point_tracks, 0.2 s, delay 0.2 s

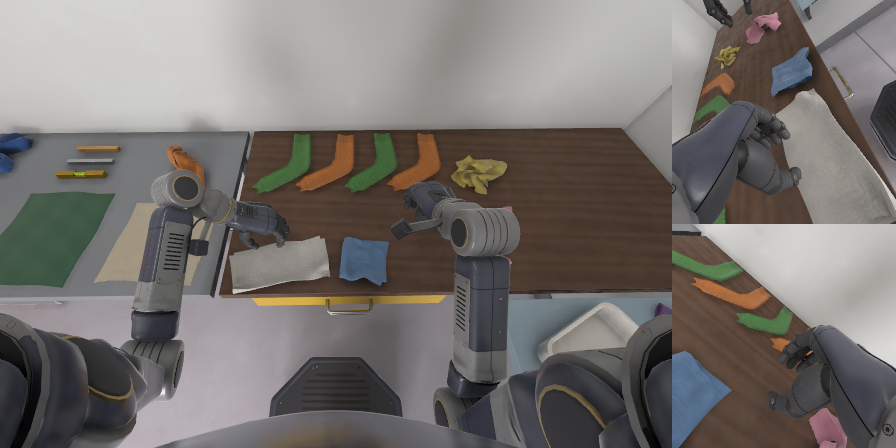R 171 -19 614, -3 36 93, -10 -93 36, 40, tips 15 19 125, 21 74 125, 4 74 125, -13 75 122, -28 77 109. L -167 47 664, 0 54 84, -98 16 -10, 40, tips 15 -19 124, 21 -74 125, 4 -74 125, -13 -75 122, -28 -77 109. Base. Head 0 57. Camera 1470, 0 -54 -84
0: (430.3, 189.2, 0.502)
1: (414.3, 227.3, 0.603)
2: (408.8, 202.5, 0.625)
3: (0.015, 0.019, 0.125)
4: (0.021, 0.074, 0.125)
5: (0.004, 0.074, 0.125)
6: (-0.013, 0.075, 0.122)
7: (-0.028, 0.077, 0.109)
10: (253.9, 214.6, 0.563)
11: (253.6, 244.6, 0.661)
12: (278.7, 240.5, 0.667)
13: (0.015, -0.019, 0.124)
14: (0.021, -0.074, 0.125)
15: (0.004, -0.074, 0.125)
16: (-0.013, -0.075, 0.122)
17: (-0.028, -0.077, 0.109)
base: (0.000, 0.000, 0.000)
head: (-0.001, 1.001)

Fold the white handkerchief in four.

0: (430.4, 189.2, 0.502)
1: (414.5, 227.4, 0.603)
2: (408.9, 202.4, 0.625)
3: (0.015, 0.019, 0.124)
5: (0.004, 0.074, 0.126)
7: (-0.028, 0.076, 0.109)
10: (257.9, 213.8, 0.567)
11: (257.0, 242.8, 0.667)
12: (282.0, 240.8, 0.670)
13: (0.015, -0.018, 0.124)
14: (0.021, -0.075, 0.125)
15: (0.004, -0.075, 0.125)
